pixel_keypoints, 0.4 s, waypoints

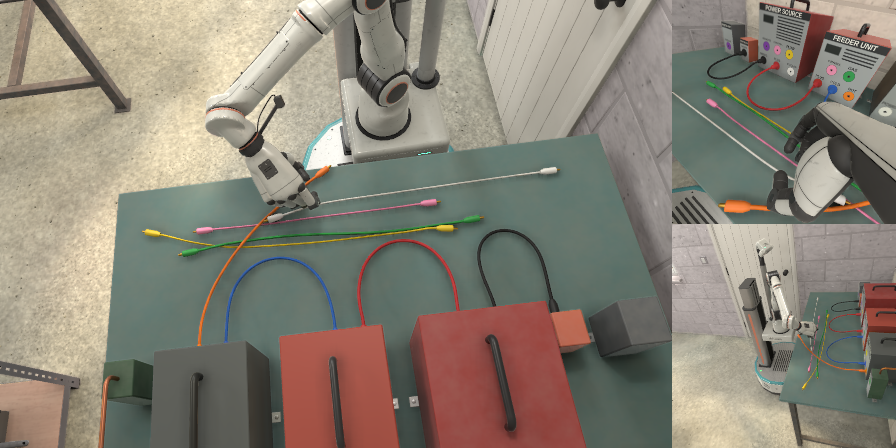R -63 -92 1300, 45 19 87, 40 83 -39, 19, tips 24 38 154, 24 94 156, 9 62 106, -14 57 94, -30 55 84. Base. Camera 2021, -7 -40 -92

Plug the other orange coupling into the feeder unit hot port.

R462409547480418544486430547t500504500i500498500m500500500r500500500l500500500 B500500500
